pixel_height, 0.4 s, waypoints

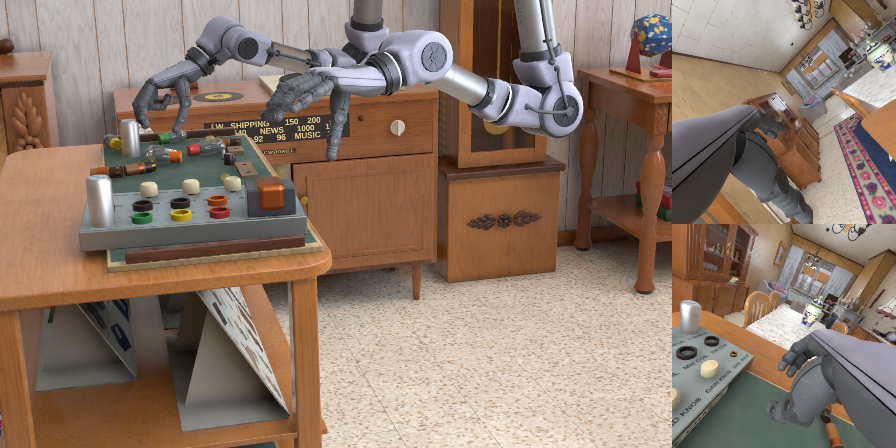R -356 417 1952, -16 94 -29, -95 -23 -22, 44, tips 15 18 124, 23 76 125, 5 76 125, -11 40 66, -27 37 59. L -58 323 1429, -51 80 -31, 73 59 34, 96, tips 15 12 123, 26 -105 124, 5 -106 125, -16 -106 122, -40 -102 103. Base. Camera 573, -1 31 95, 100 2 0

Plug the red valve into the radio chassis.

R184118137485555511499t500500500i500500500m500500500r500500500l500500500 L300132250500500500500 B500500500
